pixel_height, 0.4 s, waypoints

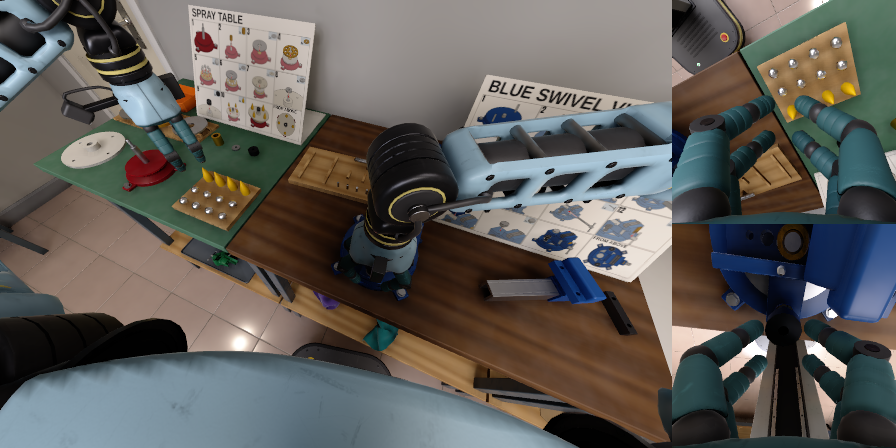R 63 361 146, 0 100 0, 96 0 -27, 34, tips 19 -25 131, 19 25 131, -19 25 131, -19 -24 131. L -277 273 335, 0 100 0, -66 0 75, 16, tips 19 17 131, 19 -16 131, -19 -16 131, -19 16 131. Base. Camera 454, 0 83 56, 100 0 0

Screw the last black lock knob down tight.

R372270093500499500490t500505500i500495500m500494500r500504500 L185155181500500499499t499499500i500500499m500499500r500500499 B500500500
